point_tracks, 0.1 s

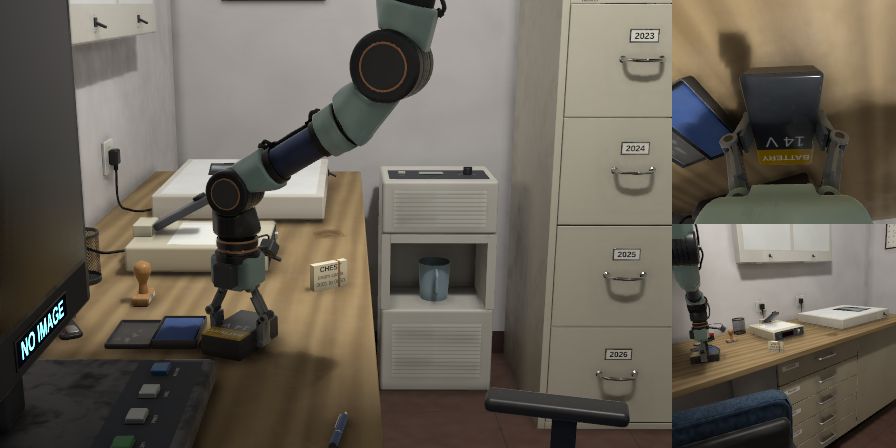R -150 174 1379, 0 97 24, 91 10 -41, 69. Base. Camera 521, 0 -97 -24
0: (237.0, 260.8, 1.350)
1: (214.9, 330.2, 1.398)
2: (264.3, 338.9, 1.361)
base: (0.000, 0.000, 0.000)

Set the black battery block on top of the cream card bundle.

0: (236.8, 254.5, 1.348)
1: (217.3, 324.7, 1.393)
2: (261.4, 332.3, 1.361)
